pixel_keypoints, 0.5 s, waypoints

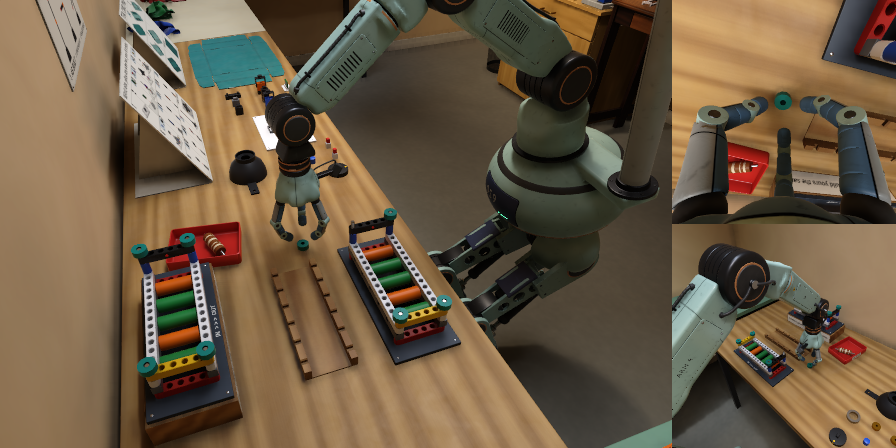R -71 11 991, 4 77 64, 3 63 -77, 43, tips 0 -29 147, 25 15 147, -25 15 147. Base. Camera 683, -3 -77 -64

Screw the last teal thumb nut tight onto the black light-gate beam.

R460441507465496508465526503t500500500i500500500m500500500 B500500500
